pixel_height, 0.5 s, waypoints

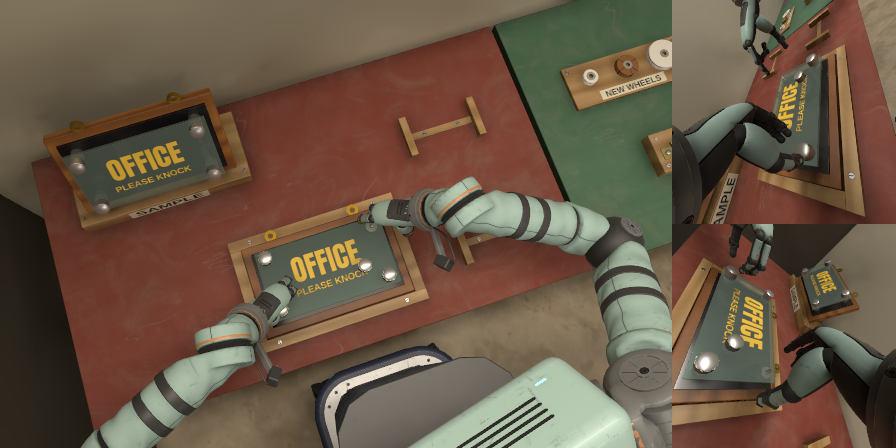R 99 1059 247, -1 100 -1, -97 -1 26, 46, tips 13 0 105, 13 82 105, 5 37 63. L -79 1073 111, 0 100 0, -52 0 -85, 28, tips 13 -19 105, 18 -60 105, 3 -60 105. Base. Camera 1163, 1 97 23, 100 -2 0

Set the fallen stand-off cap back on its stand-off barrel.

R384234105489534512483t500511500i500488500m500500499 L279305090500500500501t500500500i500500500m500499501 B500500500
